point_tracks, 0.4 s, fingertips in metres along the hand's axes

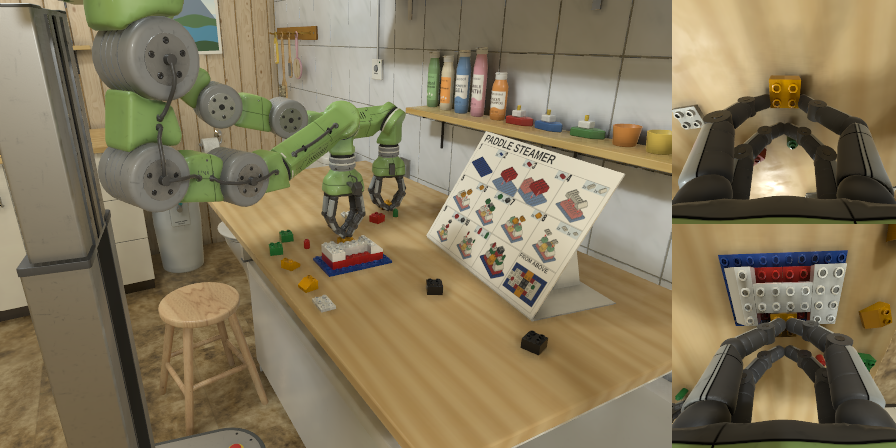R 19 13 1162, 3 93 36, -91 17 -37, 0, tips 19 -5 146, 18 10 146, -18 7 148, -18 -7 147. L 154 -57 1453, 2 93 36, 99 -7 12, 25, tips 19 21 145, 18 -20 146, -18 -4 145, -18 5 145. Base. Camera 1360, -2 -93 -36
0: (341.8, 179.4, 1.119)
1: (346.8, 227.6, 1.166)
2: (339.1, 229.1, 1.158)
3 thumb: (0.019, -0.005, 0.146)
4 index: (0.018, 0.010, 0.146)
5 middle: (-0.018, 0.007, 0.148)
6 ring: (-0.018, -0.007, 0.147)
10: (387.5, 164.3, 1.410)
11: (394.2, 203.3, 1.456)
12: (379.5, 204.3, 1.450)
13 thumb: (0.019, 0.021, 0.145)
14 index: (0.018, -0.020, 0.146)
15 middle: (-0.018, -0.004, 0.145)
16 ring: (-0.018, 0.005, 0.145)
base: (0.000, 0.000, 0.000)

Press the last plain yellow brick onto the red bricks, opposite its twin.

0: (341.8, 183.3, 1.120)
1: (346.6, 231.3, 1.167)
2: (339.0, 232.8, 1.159)
3 thumb: (0.019, 0.001, 0.144)
4 index: (0.018, 0.000, 0.143)
5 middle: (-0.018, -0.005, 0.143)
6 ring: (-0.018, 0.005, 0.142)
10: (387.7, 164.3, 1.410)
11: (391.9, 203.5, 1.455)
12: (382.1, 204.1, 1.451)
13 thumb: (0.019, -0.011, 0.130)
14 index: (0.018, 0.023, 0.119)
15 middle: (-0.018, 0.035, 0.113)
16 ring: (-0.018, -0.034, 0.114)
